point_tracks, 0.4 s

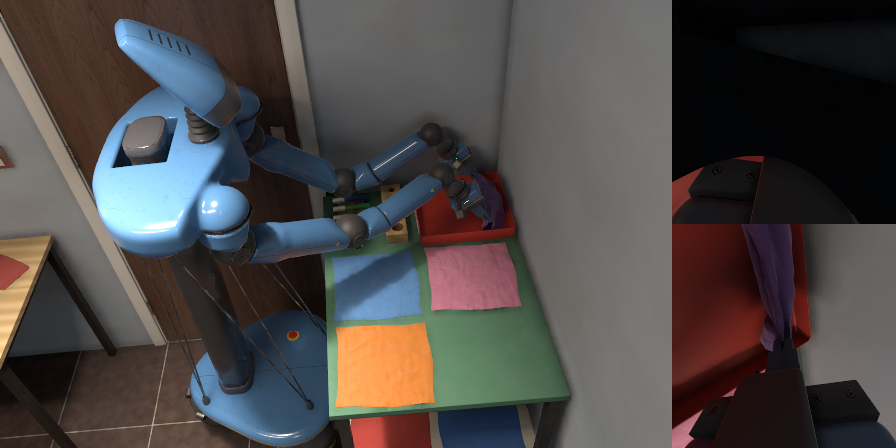R 461 -29 1920, 69 50 52, 72 -52 -46, 2. L 453 -168 2063, 69 50 52, 72 -51 -46, 3. Base. Camera 2217, -11 -71 -69
0: (461.4, 193.0, 1.857)
1: (481.2, 215.3, 1.925)
2: (487.2, 211.6, 1.914)
10: (450.1, 152.1, 2.001)
11: (474.5, 170.5, 2.057)
12: (468.8, 174.3, 2.068)
base: (0.000, 0.000, 0.000)

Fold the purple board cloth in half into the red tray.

0: (457.8, 195.5, 1.865)
1: (476.2, 218.6, 1.934)
2: (482.1, 215.2, 1.924)
10: (447.3, 154.4, 2.008)
11: (470.3, 174.0, 2.067)
12: (464.2, 177.7, 2.077)
